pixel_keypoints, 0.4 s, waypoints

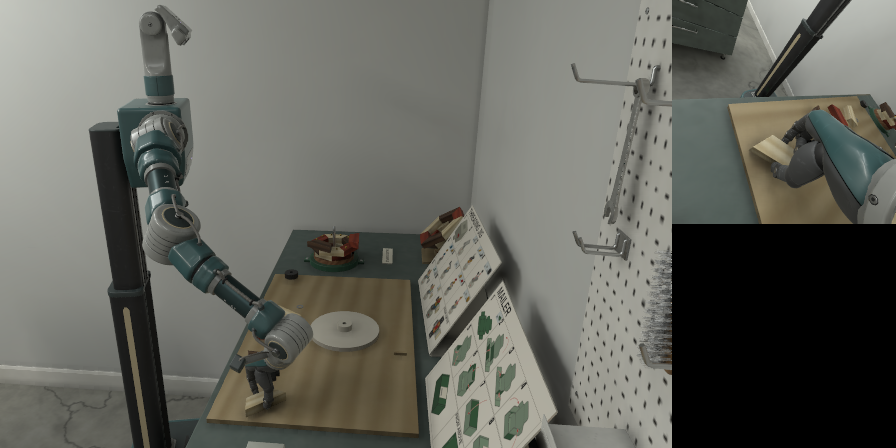R -160 373 1172, 1 94 35, -59 -27 76, 16, tips 15 25 124, 15 68 125, 7 43 67, -10 40 59, -21 40 54. Base. Camera 1648, 0 -94 -35

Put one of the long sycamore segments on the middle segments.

R422678497428754502423746493t501516496i502484496m500500497r500501499l500501498 B500500500
